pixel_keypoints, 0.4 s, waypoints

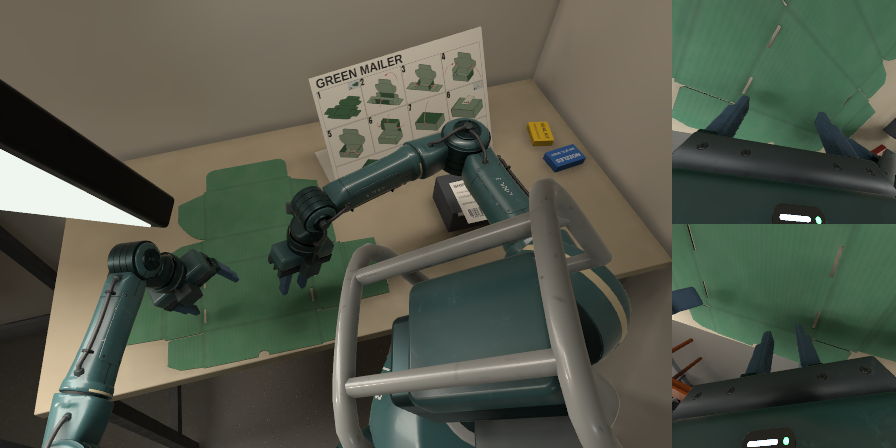R -86 120 886, -23 70 68, 81 -25 53, 31. L -243 136 879, 35 37 86, 76 -65 -3, 92. Base. Camera 857, -7 -57 -82

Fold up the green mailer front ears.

R468541534 L340583521392588520366623518 B500500500
